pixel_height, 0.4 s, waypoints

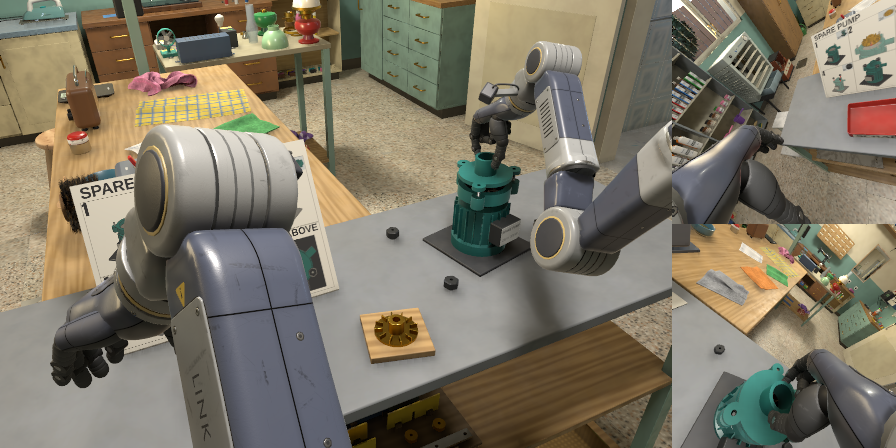R 279 458 959, 0 100 0, -41 0 91, 22, tips 15 21 124, 15 73 125, 6 44 67, -10 40 59, -21 40 54. L -163 338 308, 0 100 0, 89 0 -45, 96, tips 15 12 123, 21 -106 124, 4 -106 125, -13 -107 122, -28 -104 102. Base. Camera 667, -2 53 85, 100 4 0

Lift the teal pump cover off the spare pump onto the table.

R458149240501499500485t502524493i503475493m500501497r500501497l500501498 L158377329500500500500 B500500500
